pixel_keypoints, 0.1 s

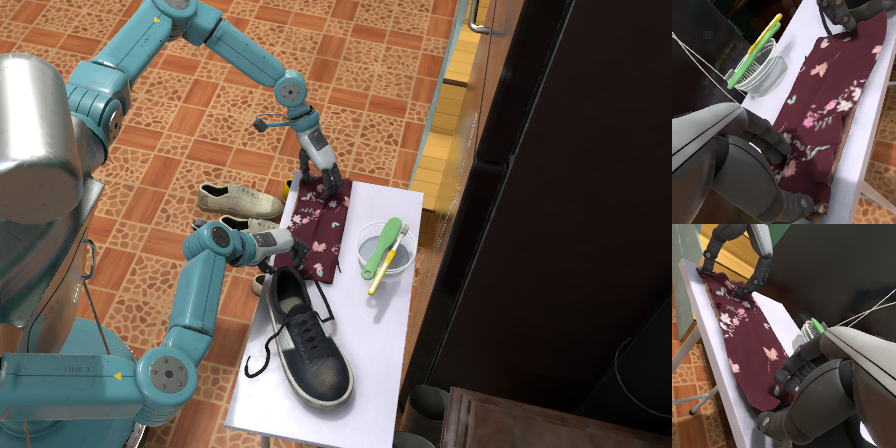R -106 77 1419, 15 51 84, 88 -47 13, 36, tips 15 21 124, 21 72 126, 4 72 125. L -42 -89 1564, -7 61 79, -72 -58 39, 49, tips 15 -15 125, 21 -79 126, 4 -79 126. Camera 1807, 6 -61 -79

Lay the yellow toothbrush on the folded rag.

R427511496431566496452548496t500500500i501500500m500499500 L483379498468422499492451497t500501500i500500500m500499500
